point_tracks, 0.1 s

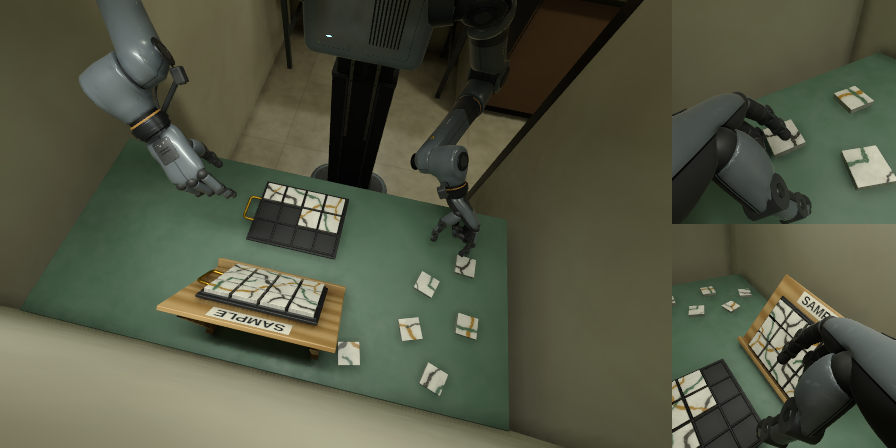R -231 -91 634, 33 22 92, 36 87 -34, 42, tips 17 6 124, 27 86 125, 6 44 75, -13 40 66. L 299 51 834, -30 76 58, -91 -41 6, 42, tips 16 -7 124, 27 -86 125, 6 -44 74, -13 -40 66. Base. Camera 825, 5 -42 -91
0: (172.3, 152.4, 0.524)
1: (216.6, 165.3, 0.644)
2: (223.9, 190.8, 0.623)
3: (0.017, 0.006, 0.124)
4: (0.027, 0.086, 0.125)
5: (0.006, 0.044, 0.075)
6: (-0.013, 0.040, 0.066)
10: (473.4, 206.4, 0.765)
11: (437.3, 237.5, 0.836)
12: (459.1, 247.1, 0.832)
13: (0.016, -0.007, 0.124)
14: (0.027, -0.086, 0.125)
15: (0.006, -0.044, 0.074)
16: (-0.013, -0.040, 0.066)
base: (0.000, 0.000, 0.000)

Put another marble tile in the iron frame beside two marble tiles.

0: (172.2, 152.5, 0.523)
1: (216.6, 165.4, 0.644)
2: (224.0, 190.8, 0.623)
3: (0.017, 0.007, 0.124)
10: (486.0, 214.1, 0.764)
11: (451.9, 246.2, 0.838)
12: (474.4, 252.7, 0.837)
15: (0.006, -0.044, 0.075)
16: (-0.013, -0.041, 0.066)
